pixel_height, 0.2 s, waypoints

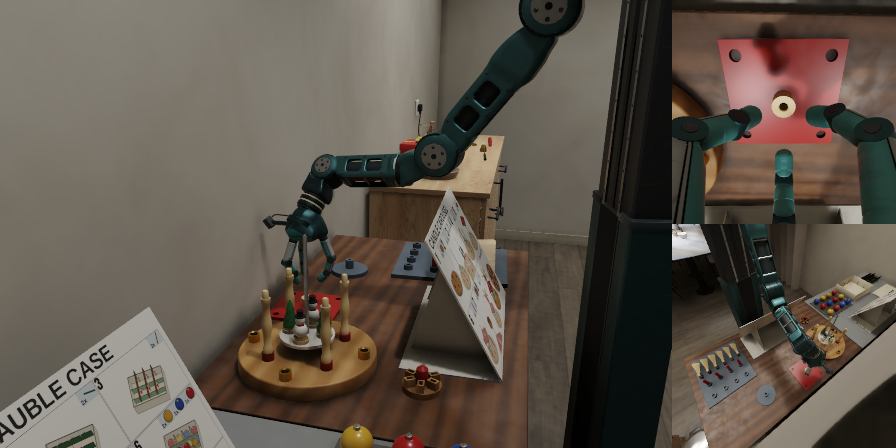R -70 524 1306, 0 100 0, 72 0 69, 47, tips 0 -32 152, 27 16 153, -28 16 152. Base. Camera 612, 0 29 96, 100 1 0

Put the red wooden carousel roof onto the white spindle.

R307284061501500500500t500500500i500500499m500500500 B500500500
